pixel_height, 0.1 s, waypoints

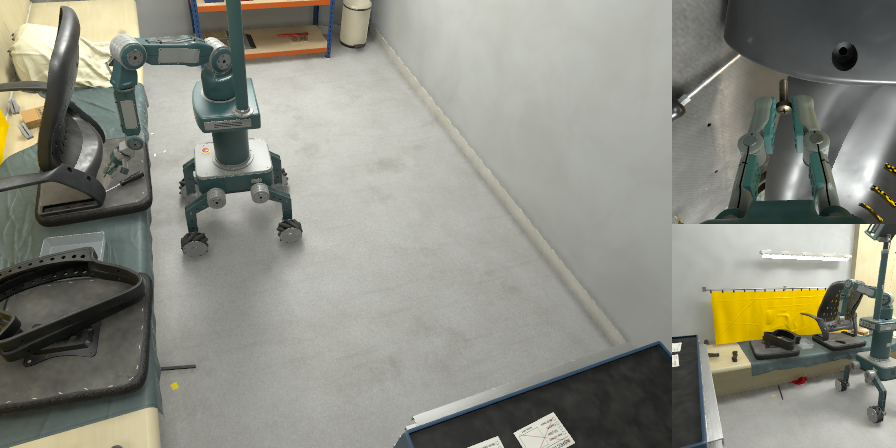R -849 1335 1379, -66 71 -25, -60 -70 -39, 10. Base. Camera 1569, 7 75 65, 100 -9 0

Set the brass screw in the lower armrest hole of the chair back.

R105163270514507525496 B500500500
